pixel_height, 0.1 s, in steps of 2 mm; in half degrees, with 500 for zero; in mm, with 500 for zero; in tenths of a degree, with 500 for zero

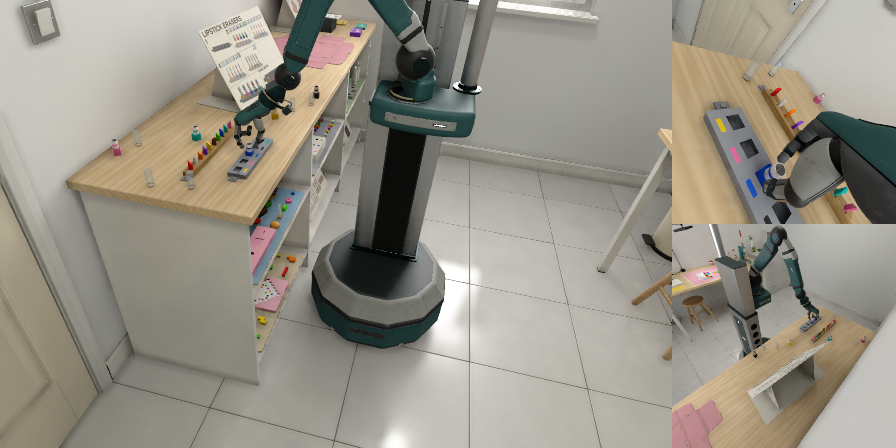R -221 676 1231, -3 100 1, -98 -3 -19, 15, tips 15 26 124, 15 67 126, 6 44 67. Base. Camera 1526, 4 62 79, 100 -6 0

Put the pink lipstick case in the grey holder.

R248143425500500500503t500499500i500502500m500501503 B500500500
